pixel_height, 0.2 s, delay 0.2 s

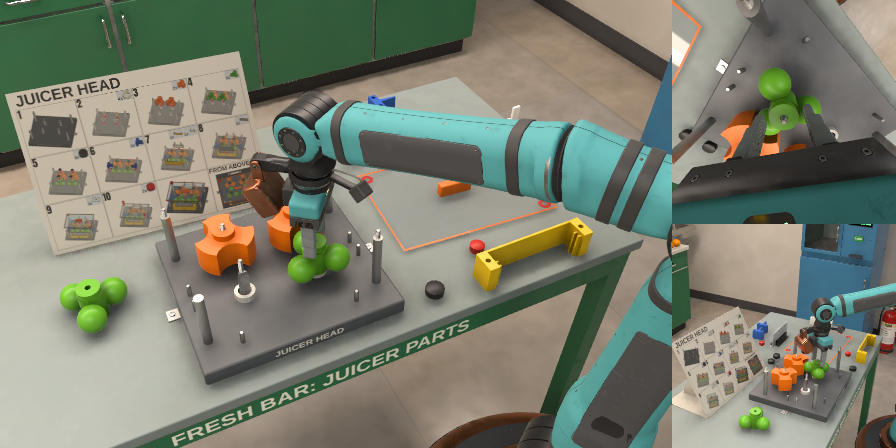R -46 773 794, 0 100 0, -22 0 -98, 52. Base. Camera 884, -1 68 73, 100 1 0

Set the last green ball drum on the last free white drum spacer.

R284222153500500500511 B500500500
